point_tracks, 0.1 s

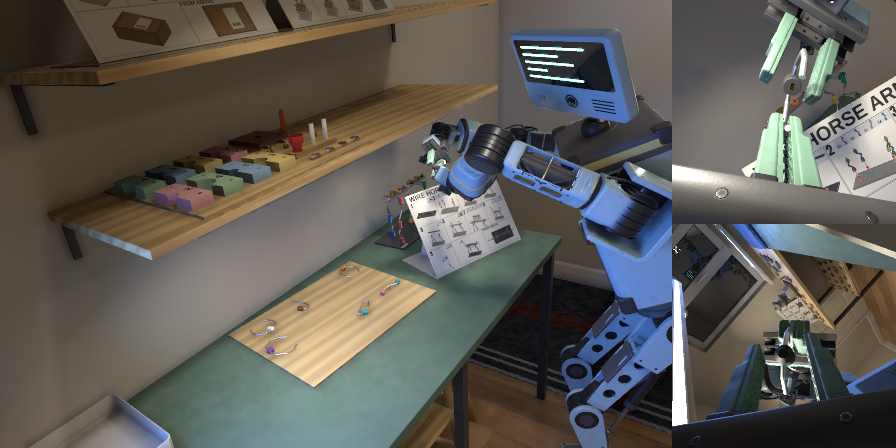R 338 -196 1756, -22 66 -72, 68 63 37, 36. L 335 -159 1718, -31 -22 93, 82 43 38, 4. Base. Camera 916, -12 -91 -40
0: (436.4, 146.6, 1.843)
1: (428.5, 160.2, 1.746)
2: (438.5, 171.3, 1.767)
10: (453.6, 180.8, 1.607)
11: (437.5, 177.4, 1.722)
12: (432.2, 174.1, 1.713)
base: (0.000, 0.000, 0.000)

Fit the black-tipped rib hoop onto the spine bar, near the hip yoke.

0: (436.4, 146.5, 1.843)
1: (431.8, 163.7, 1.753)
2: (435.4, 167.7, 1.760)
10: (453.5, 180.9, 1.607)
11: (437.0, 177.2, 1.722)
12: (432.6, 174.4, 1.714)
